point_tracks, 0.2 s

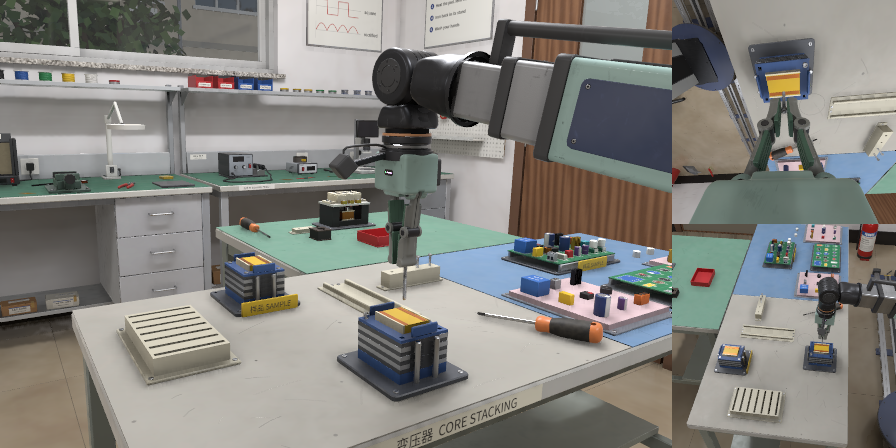R 89 40 733, -1 98 19, -48 -18 86, 7. Base. Camera 343, 2 -98 -19
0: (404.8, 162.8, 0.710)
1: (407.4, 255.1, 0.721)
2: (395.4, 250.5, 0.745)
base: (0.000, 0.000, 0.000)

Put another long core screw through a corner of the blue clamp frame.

0: (405.1, 171.5, 0.669)
1: (406.2, 268.6, 0.682)
2: (396.3, 264.9, 0.699)
